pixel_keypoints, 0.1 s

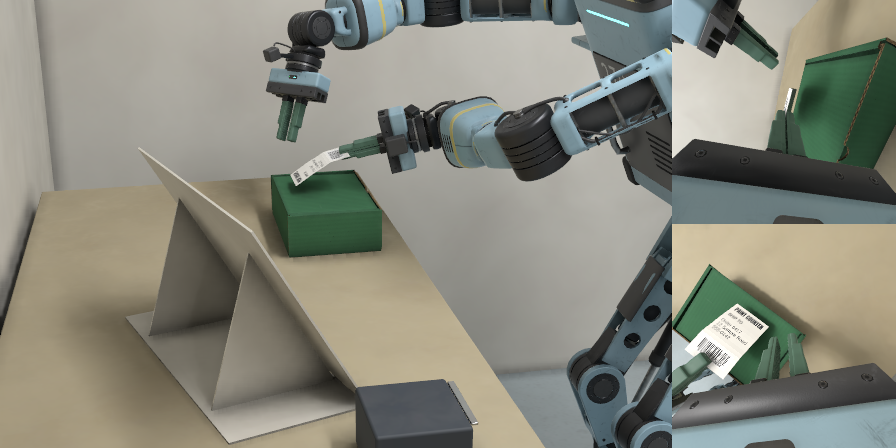R -93 -170 2030, -22 97 -5, -85 -17 50, 13. L 19 -134 1971, -97 22 12, 25 90 35, 0. Base. Camera 671, -1 -94 -33

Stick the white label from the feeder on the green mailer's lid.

R464276499 L572371499511402500508386500 B500500500
